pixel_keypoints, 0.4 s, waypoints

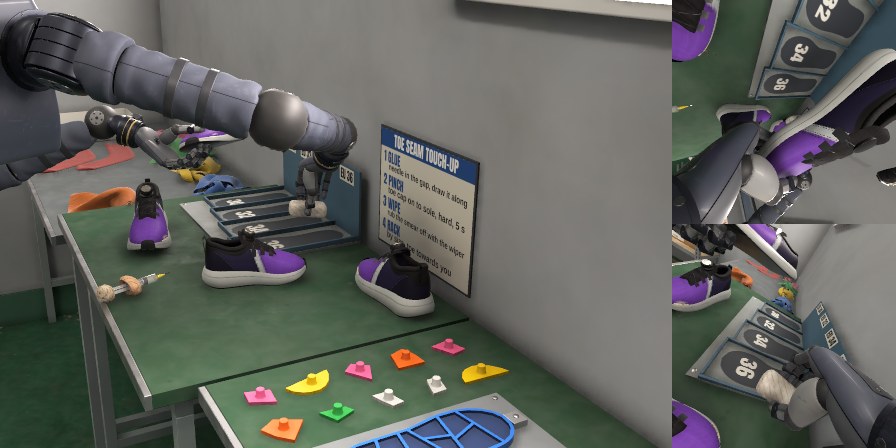R -63 -41 1640, -13 90 42, -27 -44 86, 32, tips 17 23 124, 21 71 125, 4 70 125, -13 68 121, -27 67 109. L -282 -178 1628, 93 -27 -25, -33 -92 -20, 22, tips 15 -27 124, 20 -65 125, 4 -62 125, -12 -57 119, -28 -62 109. Base. Camera 1504, 0 -94 -34

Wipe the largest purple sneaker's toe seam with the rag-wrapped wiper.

R456338484444421493439408483t499527491i499484496m500492498r500496499l500500500 L318399500364365501370383499t496474491i499521492m500509496r500504498 B500500500
